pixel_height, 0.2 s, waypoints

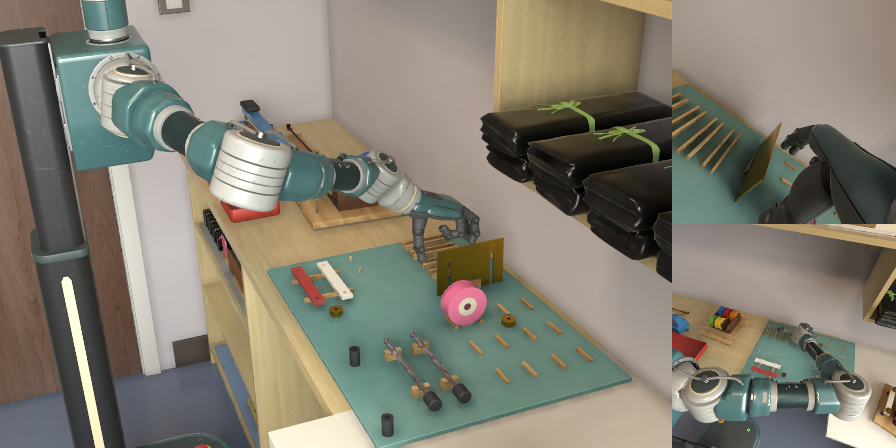R 170 712 1401, 20 98 7, 92 -21 32, 83, tips 15 -2 124, 24 95 125, 6 96 125, -10 40 66, -22 39 60. Base. Camera 833, -2 43 90, 100 4 0

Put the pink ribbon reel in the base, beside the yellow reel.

R454258119500500500499m500500500r500500500l500500500 B500500500
